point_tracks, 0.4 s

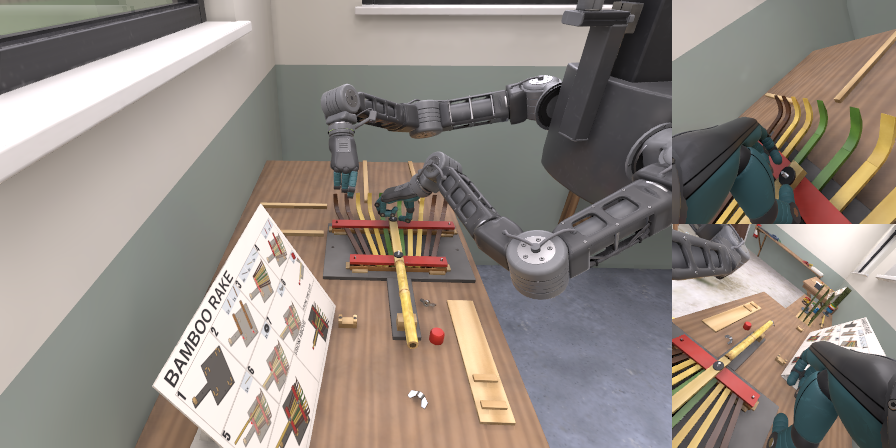R 31 -75 994, 0 85 53, 5 53 -85, 25, tips 16 19 106, 16 75 108, 6 43 74, -10 40 66. L 162 -12 1154, -6 81 58, 92 27 -28, 18, tips 17 -24 106, 17 -70 108, 6 -43 74, -10 -40 66. Base. Camera 650, 0 -84 -54
0: (348.4, 146.4, 0.931)
1: (347.0, 188.3, 1.013)
2: (348.4, 196.8, 0.976)
3: (0.016, 0.019, 0.106)
4: (0.016, 0.075, 0.108)
5: (0.006, 0.043, 0.074)
6: (-0.010, 0.040, 0.066)
10: (397.9, 182.4, 1.085)
11: (397.9, 220.7, 1.149)
12: (385.3, 217.3, 1.159)
13: (0.017, -0.024, 0.106)
14: (0.017, -0.070, 0.108)
15: (0.006, -0.043, 0.074)
16: (-0.010, -0.040, 0.066)
base: (0.000, 0.000, 0.000)

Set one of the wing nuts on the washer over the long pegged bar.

0: (348.5, 146.3, 0.931)
1: (347.1, 188.2, 1.014)
2: (348.4, 196.7, 0.976)
5: (0.006, 0.043, 0.075)
10: (398.2, 178.4, 1.078)
11: (398.3, 217.2, 1.142)
12: (385.5, 213.7, 1.153)
13: (0.016, -0.024, 0.106)
14: (0.017, -0.069, 0.108)
